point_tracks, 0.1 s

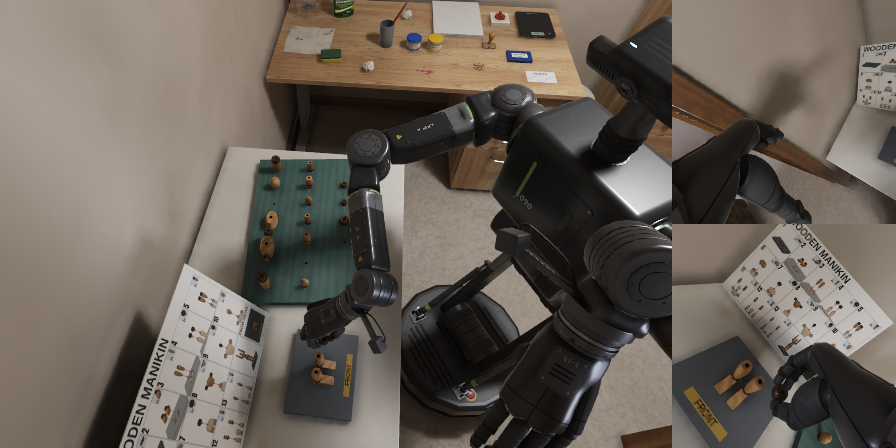R -28 262 922, -2 55 83, -97 17 -14, 17, tips 15 30 124, 24 61 126, 6 62 125, -10 43 56, -22 42 51. L 200 210 485, 1 55 83, 58 -68 44, 96, tips 15 12 123, 21 -106 124, 4 -106 125, -13 -107 122, -28 -104 102. Base. Camera 1050, -1 -55 -83
0: (322.1, 319.5, 0.822)
1: (330.4, 336.4, 0.925)
2: (314.5, 339.9, 0.920)
3: (0.015, 0.030, 0.124)
4: (0.024, 0.061, 0.126)
5: (0.006, 0.062, 0.125)
6: (-0.010, 0.043, 0.056)
7: (-0.022, 0.042, 0.051)
10: (543.7, 374.1, 0.385)
11: (520.6, 358.2, 0.511)
12: (481.5, 443.0, 0.460)
13: (0.015, 0.012, 0.123)
14: (0.021, -0.106, 0.124)
15: (0.004, -0.106, 0.125)
16: (-0.013, -0.107, 0.122)
17: (-0.028, -0.104, 0.102)
base: (0.000, 0.000, 0.000)

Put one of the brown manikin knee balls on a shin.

0: (315.6, 341.5, 0.800)
1: (321.2, 357.4, 0.901)
2: (311.6, 360.4, 0.897)
3: (0.016, 0.045, 0.119)
4: (0.022, 0.054, 0.123)
5: (0.006, 0.054, 0.122)
6: (-0.011, 0.043, 0.056)
7: (-0.021, 0.042, 0.051)
10: (543.6, 374.1, 0.386)
11: (520.7, 358.3, 0.511)
12: (481.5, 443.0, 0.460)
